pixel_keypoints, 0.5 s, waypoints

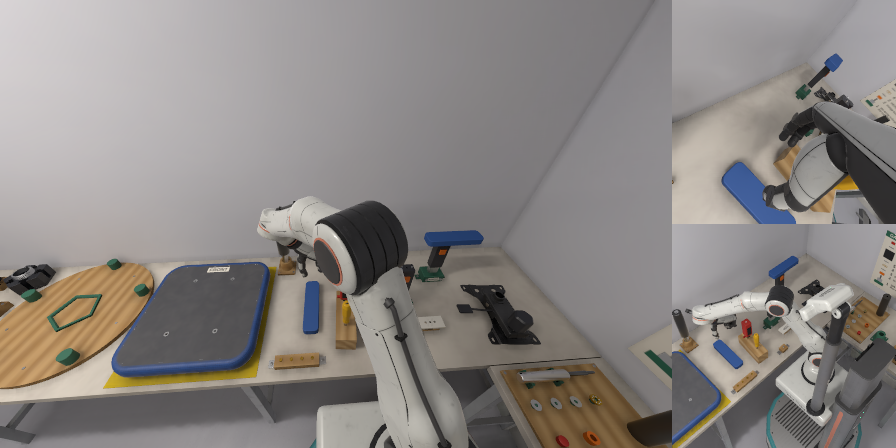R -65 175 852, -3 80 59, 96 -15 25, 86, tips 21 13 176, 34 121 178, 9 120 178, -14 57 94, -30 55 85. Base. Camera 1565, 0 -79 -62

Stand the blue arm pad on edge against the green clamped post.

R474562561463593572487592545t500500500i500500500m500501500r500500499l500500500 B500500500
